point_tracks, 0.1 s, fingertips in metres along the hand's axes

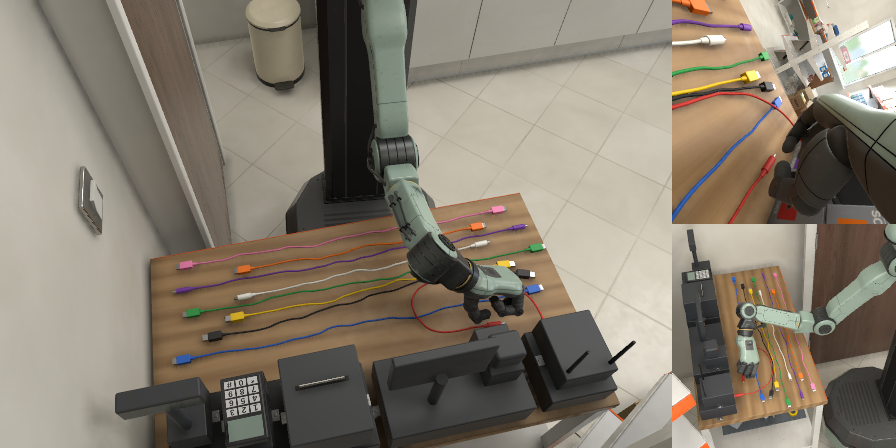R 326 189 1150, 21 80 56, 93 -35 14, 5, tips 22 39 128, 24 73 131, 8 52 84, -13 50 76. Base. Camera 1108, -2 -55 -84
0: (490.5, 271.1, 1.082)
1: (488.6, 317.4, 1.148)
2: (499.4, 312.9, 1.151)
3 thumb: (0.022, 0.039, 0.128)
4 index: (0.024, 0.073, 0.131)
5 middle: (0.008, 0.052, 0.084)
6 ring: (-0.013, 0.050, 0.076)
base: (0.000, 0.000, 0.000)

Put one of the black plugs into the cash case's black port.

0: (497.2, 266.4, 1.067)
1: (488.2, 312.2, 1.137)
2: (502.4, 308.7, 1.139)
3 thumb: (0.022, 0.036, 0.129)
4 index: (0.023, 0.077, 0.131)
5 middle: (0.007, 0.052, 0.090)
6 ring: (-0.014, 0.049, 0.079)
